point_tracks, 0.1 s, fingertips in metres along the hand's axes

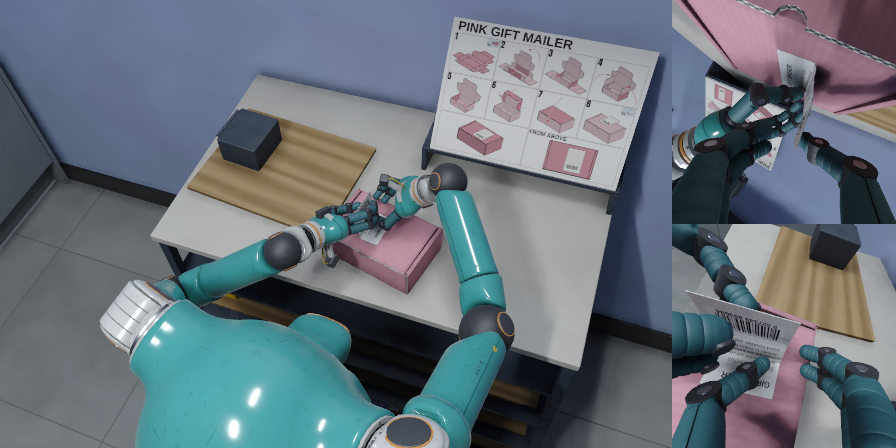R 96 -36 1497, -50 19 84, 24 -91 35, 32, tips 0 -24 144, 12 25 147, -12 25 147. L 59 -33 1431, 68 -36 64, -73 -17 67, 26, tips 0 23 146, 12 -21 147, -12 -21 146. Base. Camera 2129, -8 -60 -80
0: (411.5, 194.4, 1.396)
1: (376.3, 217.4, 1.488)
2: (381.4, 196.3, 1.506)
3 thumb: (0.000, -0.024, 0.144)
4 index: (0.012, 0.025, 0.147)
5 middle: (-0.012, 0.025, 0.147)
10: (323.7, 228.2, 1.353)
11: (354.8, 205.8, 1.446)
12: (371.3, 209.2, 1.415)
13 thumb: (0.000, 0.023, 0.146)
14 index: (0.012, -0.021, 0.147)
15 middle: (-0.012, -0.021, 0.146)
base: (0.000, 0.000, 0.000)

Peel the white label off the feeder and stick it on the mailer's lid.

0: (411.1, 196.4, 1.403)
1: (376.4, 219.9, 1.495)
2: (381.9, 197.3, 1.514)
3 thumb: (0.000, -0.028, 0.146)
4 index: (0.012, 0.026, 0.146)
10: (323.8, 227.7, 1.354)
11: (355.0, 205.3, 1.446)
12: (371.3, 208.6, 1.416)
13 thumb: (0.000, 0.022, 0.146)
14 index: (0.012, -0.020, 0.147)
